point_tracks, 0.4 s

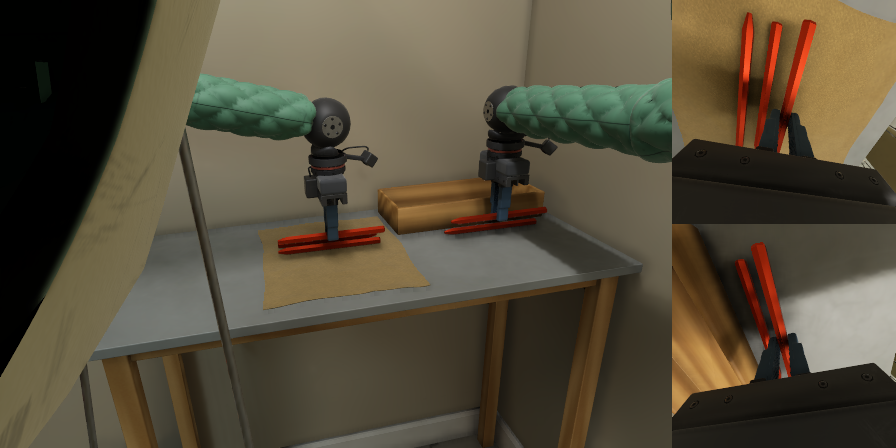R 335 -23 952, 5 93 37, 20 36 -91, 14. L -8 15 896, 5 92 38, 18 36 -91, 14. Base. Camera 400, -5 -93 -37
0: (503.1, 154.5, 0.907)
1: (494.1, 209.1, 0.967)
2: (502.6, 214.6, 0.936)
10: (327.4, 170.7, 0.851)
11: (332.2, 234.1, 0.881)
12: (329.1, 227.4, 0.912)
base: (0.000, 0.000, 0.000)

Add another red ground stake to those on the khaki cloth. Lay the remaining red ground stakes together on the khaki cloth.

0: (502.1, 168.2, 0.918)
1: (494.8, 222.5, 0.972)
2: (499.8, 226.0, 0.954)
10: (328.6, 185.0, 0.862)
11: (332.5, 245.7, 0.898)
12: (330.8, 241.5, 0.916)
base: (0.000, 0.000, 0.001)
